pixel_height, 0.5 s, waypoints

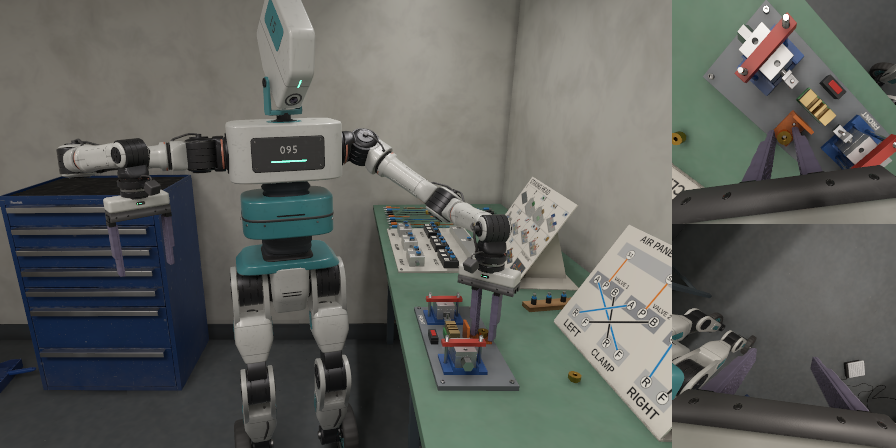R -448 394 995, 0 100 0, -78 0 -63, 100. L 342 568 969, -1 100 0, -78 0 63, 31. Base. Camera 602, 0 29 96, 100 2 0

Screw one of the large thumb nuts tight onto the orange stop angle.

R145263209 L482331034500454500483
